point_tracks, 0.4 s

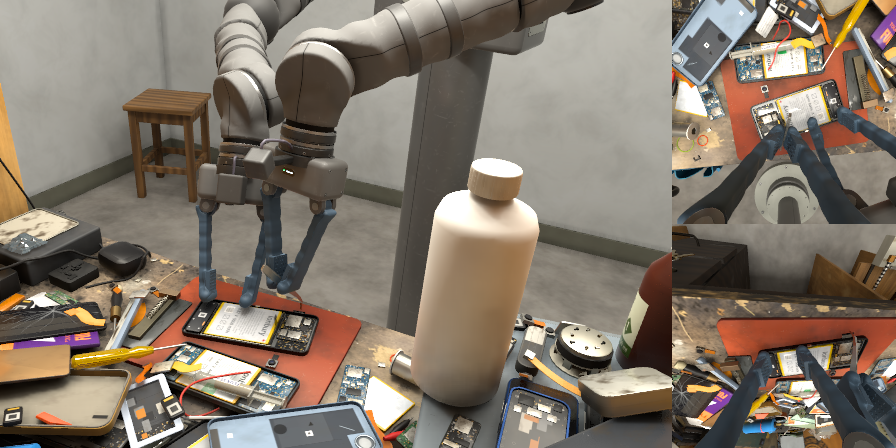R -140 89 724, -12 99 4, 99 12 -12, 36. L -64 70 686, -18 94 28, -78 -31 54, 1. Camera 455, 6 -88 -47
0: (237.7, 199.5, 0.719)
1: (206.8, 288.3, 0.727)
2: (248.2, 294.1, 0.720)
10: (298.6, 185.9, 0.652)
11: (276.7, 276.4, 0.691)
12: (289.1, 282.6, 0.680)

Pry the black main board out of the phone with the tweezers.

0: (237.9, 200.8, 0.718)
1: (206.8, 289.3, 0.728)
2: (248.2, 295.4, 0.721)
10: (298.7, 182.9, 0.661)
11: (277.5, 272.8, 0.699)
12: (289.4, 278.6, 0.688)
